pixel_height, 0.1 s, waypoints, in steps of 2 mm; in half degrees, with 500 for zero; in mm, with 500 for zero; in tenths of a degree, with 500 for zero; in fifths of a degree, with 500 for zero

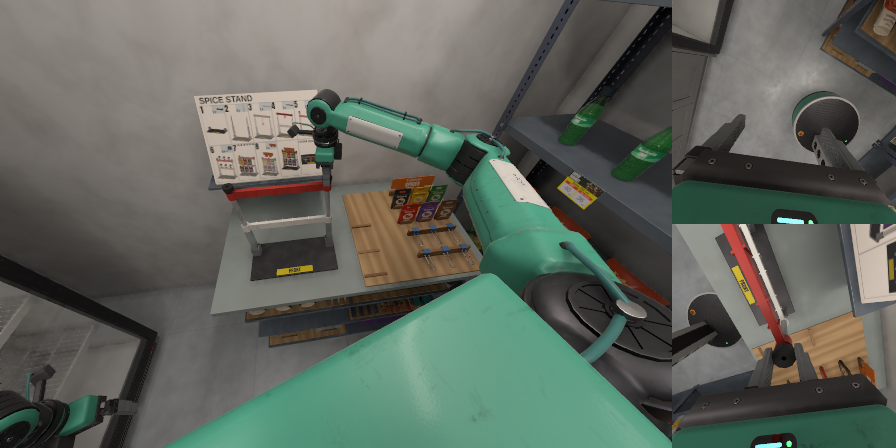R -27 435 571, 0 100 0, 5 0 100, 31. L -519 666 -7, 0 100 0, 90 0 43, 110. Base. Head -26 49. Camera 1654, 0 75 66, 100 0 0

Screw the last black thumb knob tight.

R326177609500556501470 L100423494500500500500 B500501500 E501500
